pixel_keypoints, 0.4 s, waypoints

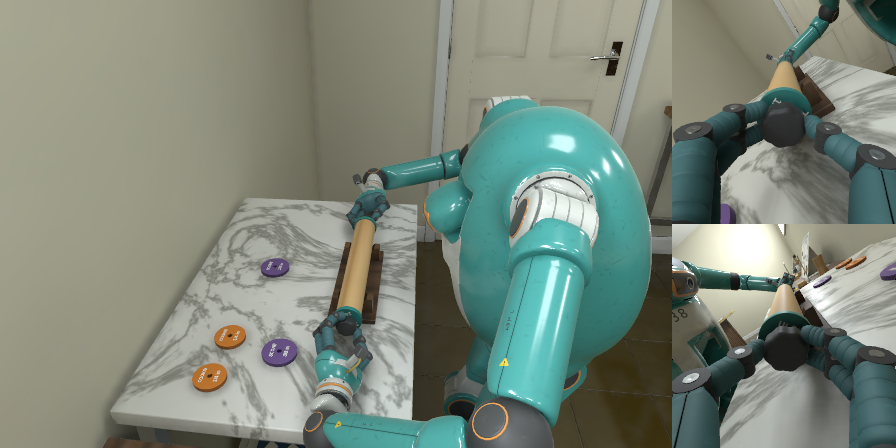R 79 -9 1323, -15 50 -85, -85 38 37, 29, tips 0 -23 145, 12 22 146, -12 25 146. L 20 197 980, 15 -52 84, 80 56 21, 29, tips 0 24 146, 12 -21 146, -12 -23 147. Base. Camera 721, -3 -86 -51

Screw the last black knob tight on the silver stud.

R535462501540489500520500502t500496500i500505500m500504500 L499726500522665500496642499t500506500i500494500m500494500 B500500500
